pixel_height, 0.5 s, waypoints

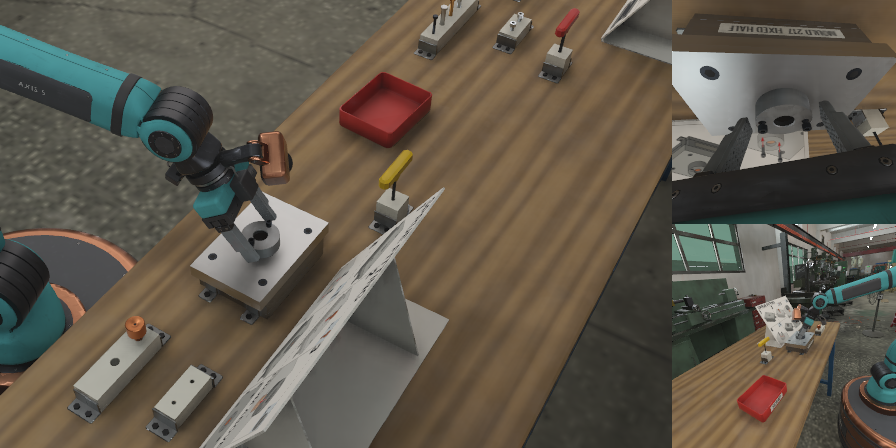R -101 959 869, 48 87 -12, 25 0 97, 77. Camera 1041, 1 73 68, 100 -2 0

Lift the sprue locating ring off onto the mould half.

R258235078500500500460
